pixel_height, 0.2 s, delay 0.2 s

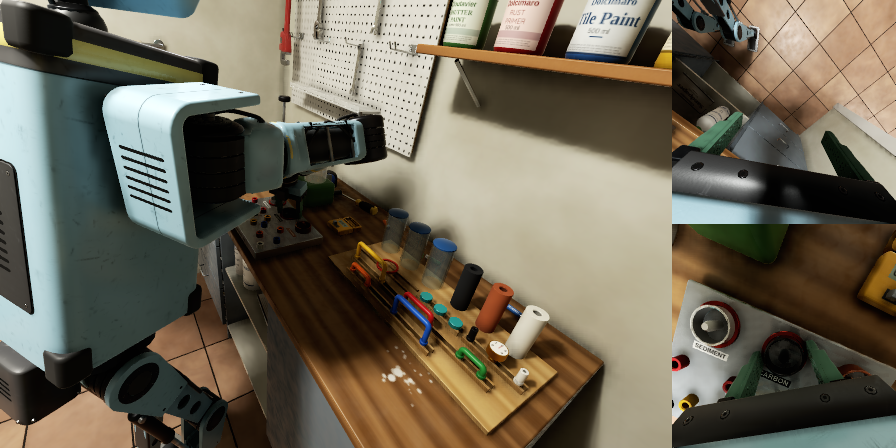R -96 495 907, 7 98 19, 93 0 -36, 60. L -689 337 914, 1 100 0, -91 1 42, 110. Base. Camera 538, 6 50 86, 99 -12 0

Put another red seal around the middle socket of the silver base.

R289211041500499500517 L090142200 B500500500
